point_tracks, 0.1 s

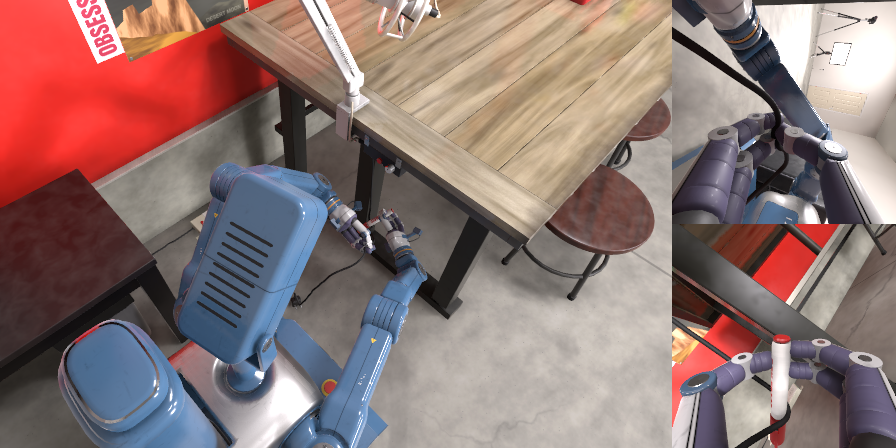R 165 -40 1452, -28 -83 48, 54 28 79, 11, tips 0 -17 130, 12 12 130, -12 10 129. L 98 67 1266, 67 74 -10, 31 -40 -86, 0, tips 0 -5 140, 12 -8 144, -12 2 144. Camera 1491, 3 -58 -81
0: (397.8, 241.7, 1.394)
1: (382.8, 209.5, 1.440)
2: (387.1, 212.3, 1.465)
3: (0.000, -0.017, 0.130)
4: (0.012, 0.012, 0.130)
5: (-0.012, 0.010, 0.129)
10: (341.1, 215.8, 1.278)
11: (370.4, 245.2, 1.257)
12: (367.8, 247.6, 1.274)
13: (0.000, -0.005, 0.140)
14: (0.012, -0.008, 0.144)
15: (-0.012, 0.002, 0.144)

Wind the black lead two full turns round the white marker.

0: (398.2, 243.8, 1.400)
1: (384.9, 210.5, 1.440)
2: (387.5, 212.0, 1.457)
3: (0.000, 0.004, 0.115)
4: (0.012, -0.005, 0.119)
5: (-0.012, -0.002, 0.122)
10: (340.4, 230.8, 1.290)
11: (371.7, 257.6, 1.269)
12: (369.4, 259.9, 1.286)
13: (0.000, -0.031, 0.118)
14: (0.012, 0.014, 0.131)
15: (-0.012, 0.028, 0.127)
